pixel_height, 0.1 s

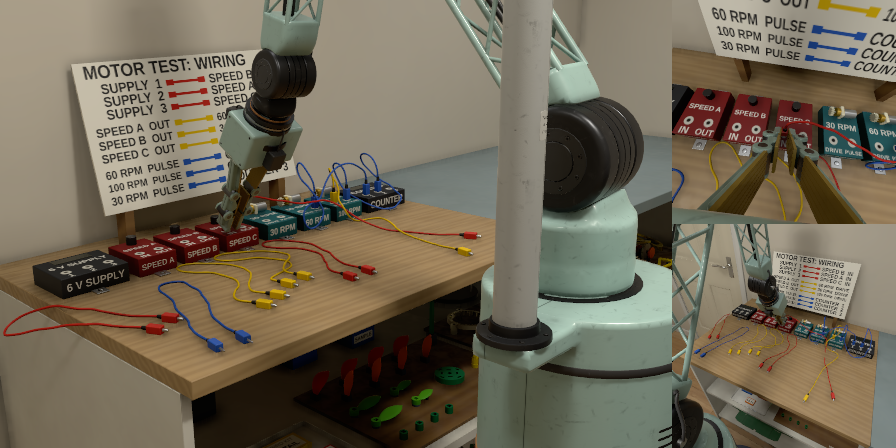R -214 421 1548, -36 85 38, 72 -1 70, 12. Camera 489, -1 27 96, 100 2 0

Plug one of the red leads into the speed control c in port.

R231216069500500501518
